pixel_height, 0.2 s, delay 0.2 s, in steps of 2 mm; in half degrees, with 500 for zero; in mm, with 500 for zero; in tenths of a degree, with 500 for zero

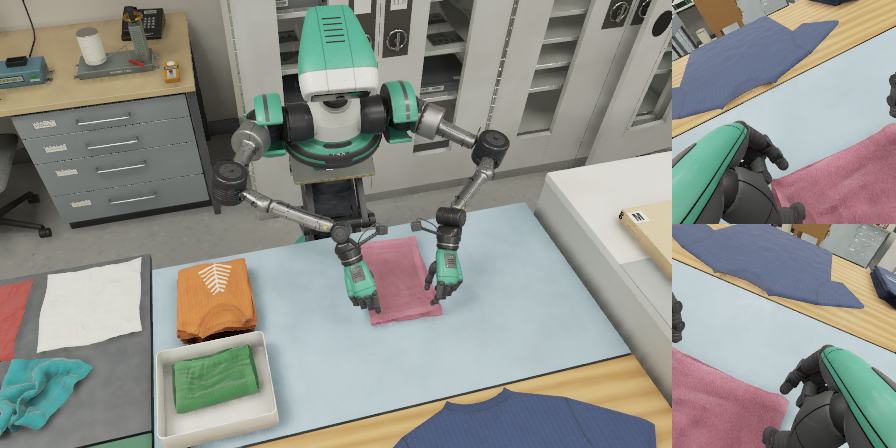R 99 1218 901, 30 95 3, 18 -2 -98, 24, tips 15 20 124, 15 74 126, 7 44 74, -10 41 66, -21 39 59. L 253 1220 928, -28 96 -8, -19 3 98, 23, tips 15 -20 124, 15 -74 126, 6 -44 75, -10 -40 66, -21 -39 59. Base. Camera 2077, 0 71 70, 100 1 0

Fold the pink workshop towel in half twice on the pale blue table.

R375304419500501500501t500500500i500499500m500500500r500499501l499500500 L429298417t500500500i500500500m500500500r500500500l500500500 B500500500
